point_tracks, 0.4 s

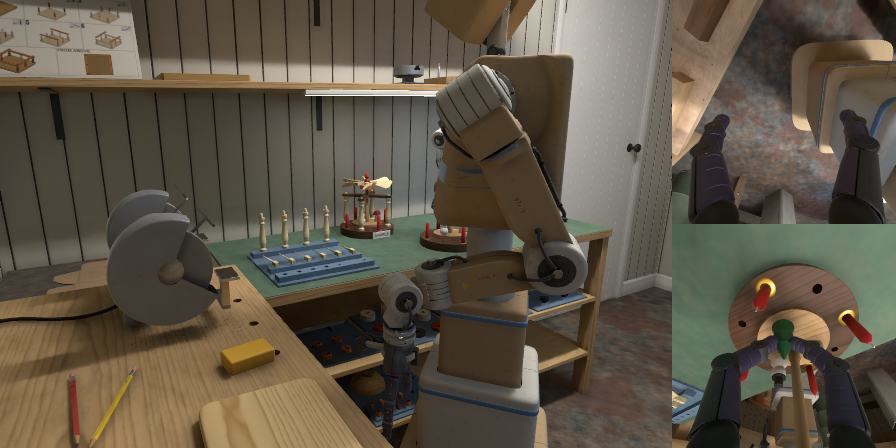R 414 -24 1694, -2 100 5, 98 3 -22, 10, tips 0 -14 145, 0 12 146. L 120 357 871, 2 97 24, 39 -23 89, 126, tips 0 75 146, 0 -74 147. Base. Camera 1263, -1 -97 -24
0: (445.6, 184.7, 1.689)
1: (440.6, 216.5, 1.697)
2: (448.7, 216.7, 1.691)
3: (0.000, -0.014, 0.145)
4: (0.000, 0.012, 0.146)
10: (397.9, 351.0, 0.843)
11: (406.1, 386.1, 0.937)
12: (386.0, 430.9, 0.806)
13: (0.000, 0.075, 0.146)
14: (0.000, -0.074, 0.147)
base: (0.000, 0.000, 0.000)

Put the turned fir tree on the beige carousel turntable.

0: (445.6, 184.9, 1.689)
1: (438.4, 216.7, 1.699)
2: (450.9, 217.0, 1.689)
3: (0.000, -0.024, 0.145)
4: (0.000, 0.024, 0.146)
10: (397.9, 351.1, 0.843)
11: (406.1, 386.1, 0.936)
12: (386.0, 431.0, 0.806)
